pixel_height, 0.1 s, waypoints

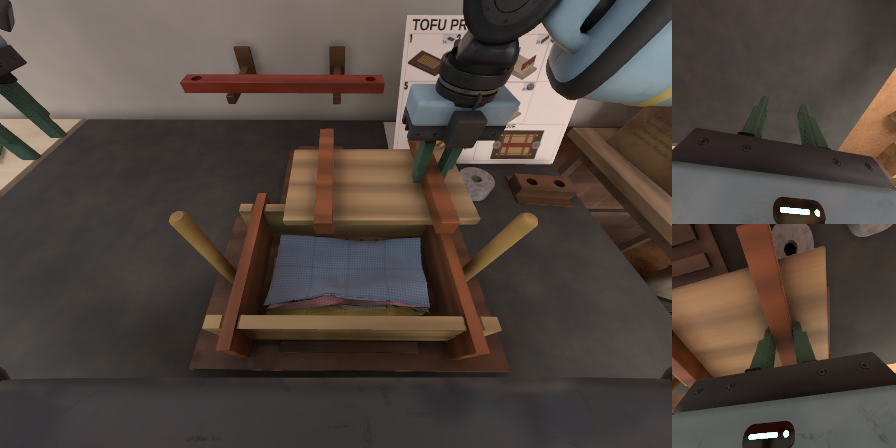R 144 249 270, 0 100 -1, 100 0 0, 24. L -417 197 282, 1 100 -1, -2 -1 -100, 40. Base. Head 0 55. Camera 409, 0 82 57, 100 0 0

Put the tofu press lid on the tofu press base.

R410183160500497502476 L038139212498500500500 B500500500 E497499
